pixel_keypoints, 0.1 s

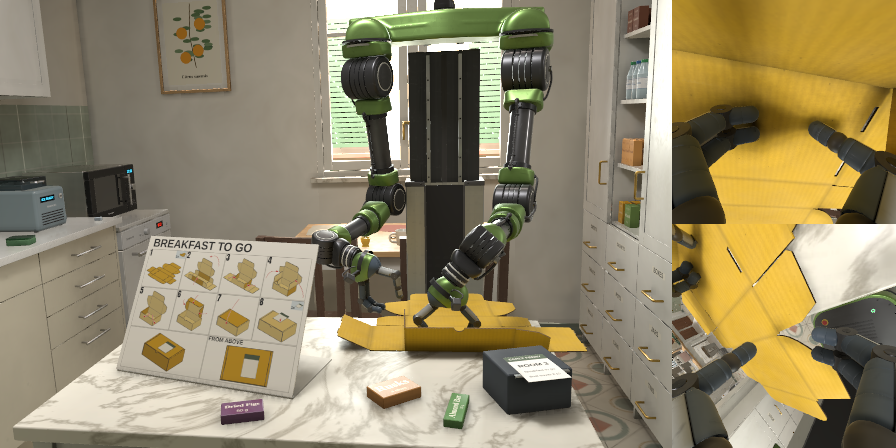R 142 206 1543, 58 81 -11, -61 53 59, 56, tips 0 -37 135, 12 36 136, -12 36 136. L 252 270 1356, 0 98 18, -100 0 4, 48, tips 0 33 129, 12 -32 129, -12 -31 129. Base. Camera 1381, -4 -98 -18

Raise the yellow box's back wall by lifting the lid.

R527583505567622507551644501t500500500i500500500m500500500 L610606502593681502625682502t500500501i500500502m500499502 B500500500
